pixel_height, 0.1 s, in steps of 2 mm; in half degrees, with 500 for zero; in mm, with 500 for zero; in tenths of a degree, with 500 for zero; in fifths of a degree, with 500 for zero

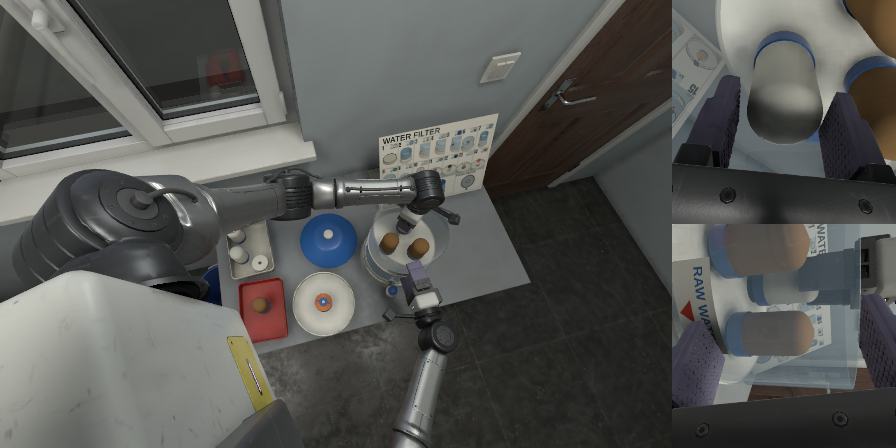R 205 787 159, -24 17 96, -4 -98 17, 94. L 216 786 324, 0 100 -1, -59 0 -81, 56. Base. Head 60 69. Camera 1819, 0 93 36, 100 0 0

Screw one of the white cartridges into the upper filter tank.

R409274514498500499500 L408217517500444500479 B500500500 E499500
